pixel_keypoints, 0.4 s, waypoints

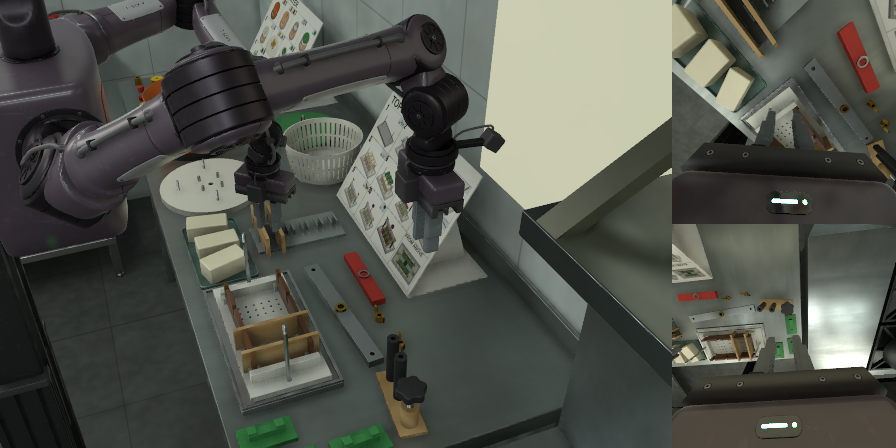R 128 19 1032, 2 81 58, 35 54 -76, 24. L -136 -2 1460, 2 81 58, 92 21 -33, 24. Base. Camera 1008, -2 -81 -58

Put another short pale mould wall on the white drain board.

R593411501581506501595531501 L431399579445469581425471570 B500500500
